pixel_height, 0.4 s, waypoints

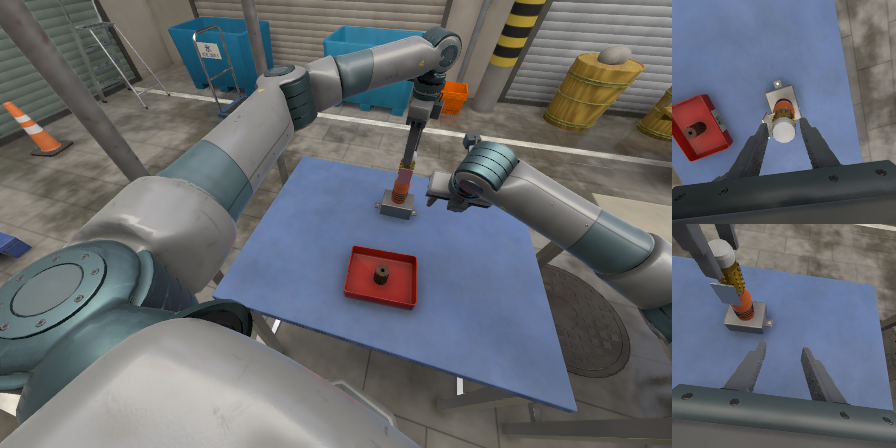R 287 465 460, 17 84 52, 95 0 -31, 58. L 217 416 615, 0 100 0, 43 0 90, 52. Base. Camera 647, 0 76 64, 100 0 0

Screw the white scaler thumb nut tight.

R442203182 L409154231499385500500 B500500500
